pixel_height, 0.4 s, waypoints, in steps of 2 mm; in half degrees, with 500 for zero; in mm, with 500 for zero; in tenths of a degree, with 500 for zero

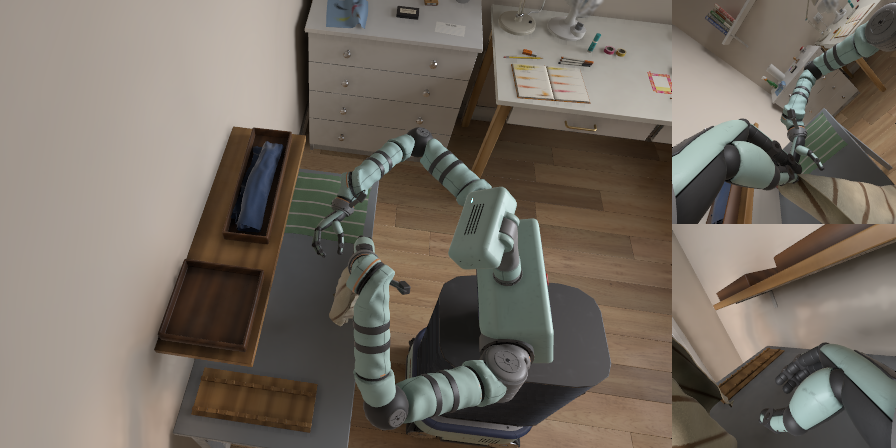R 30 1154 678, 18 42 -89, -98 0 -20, 30, tips 13 18 105, 17 61 105, 3 60 105. L 91 970 549, -9 98 17, 0 17 -98, 0, tips 12 -37 105, 19 -39 104, 3 -40 106. Base. Camera 2111, 3 83 55, 100 -4 0

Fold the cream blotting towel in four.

R336262478499517499501t500500500i500501501m500500500 L359260571500500500500t503483492i497510495m501507495 B500500500
